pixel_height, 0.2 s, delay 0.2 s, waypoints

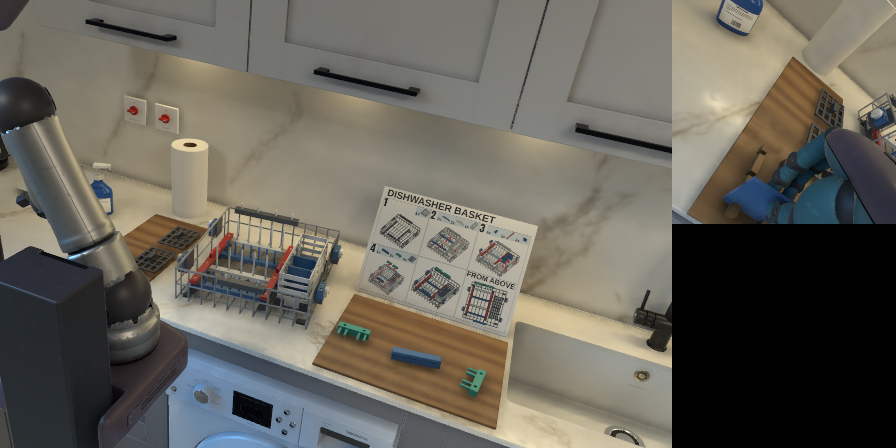R -520 818 1222, 0 100 0, 31 0 95, 1, tips 15 38 125, 24 54 126, 6 54 126, -10 41 66, -21 39 59. Base. Camera 900, 6 47 88, 99 -13 0

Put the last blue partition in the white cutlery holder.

R086253088500500500499t504529485i496487493m499487492r500500495l501500496 B500500500
